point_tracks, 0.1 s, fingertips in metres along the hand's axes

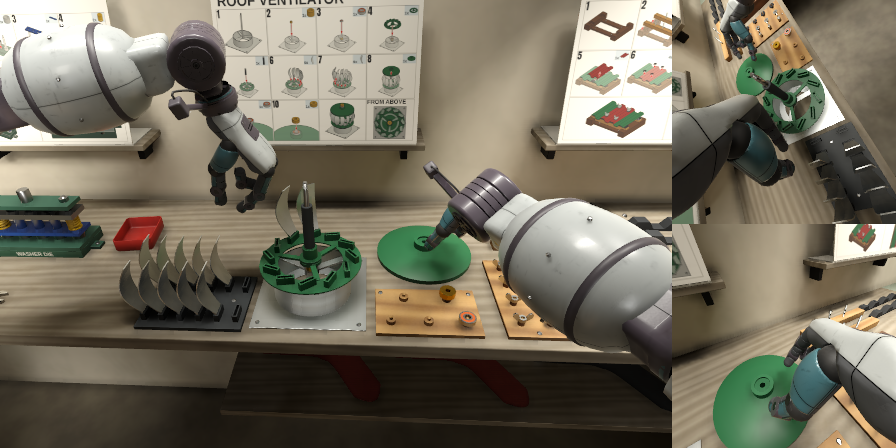R 220 21 879, -33 49 81, 75 -38 54, 38, tips 21 18 153, 21 98 154, 8 54 93. L -185 -43 783, -41 71 58, -91 -28 -30, 6, tips 21 -39 153, 23 -77 155, 9 -55 92. Base. Camera 574, -3 -84 -55
0: (479.6, 202.0, 0.783)
1: (435.0, 239.4, 0.864)
2: (452.8, 228.0, 0.895)
3 thumb: (0.021, 0.018, 0.153)
4 index: (0.021, 0.098, 0.154)
5 middle: (0.008, 0.054, 0.093)
10: (251.8, 144.6, 0.714)
11: (224.7, 196.7, 0.779)
12: (239.2, 201.1, 0.787)
13 thumb: (0.021, -0.039, 0.153)
14 index: (0.023, -0.077, 0.155)
15 middle: (0.009, -0.055, 0.092)
base: (0.000, 0.000, 0.000)

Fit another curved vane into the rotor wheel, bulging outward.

0: (479.8, 201.4, 0.782)
1: (435.2, 238.8, 0.864)
2: (453.1, 227.4, 0.895)
3 thumb: (0.022, 0.019, 0.153)
5 middle: (0.008, 0.055, 0.092)
10: (242.8, 170.5, 0.726)
11: (215.0, 221.5, 0.785)
12: (229.7, 225.0, 0.795)
13 thumb: (0.022, -0.039, 0.153)
15 middle: (0.009, -0.055, 0.093)
